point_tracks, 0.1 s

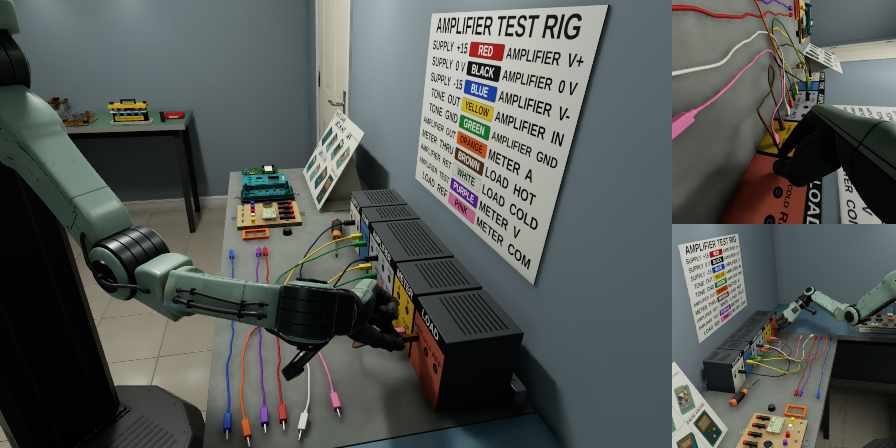R 103 199 715, 73 57 38, -13 -44 89, 0, tips 21 46 148, 22 69 149, 8 53 82, -14 49 75. Base. Camera 576, 1 -90 -44
0: (344.6, 303.3, 0.669)
1: (395.6, 341.2, 0.706)
2: (392.6, 333.3, 0.723)
3: (0.021, 0.046, 0.148)
4: (0.022, 0.069, 0.149)
5: (0.008, 0.053, 0.082)
6: (-0.014, 0.049, 0.075)
base: (0.000, 0.000, 0.000)

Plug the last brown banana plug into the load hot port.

0: (344.1, 302.8, 0.668)
1: (396.1, 342.9, 0.700)
2: (391.6, 330.9, 0.727)
3: (0.019, 0.035, 0.149)
4: (0.021, 0.076, 0.150)
5: (0.008, 0.052, 0.088)
6: (-0.014, 0.048, 0.079)
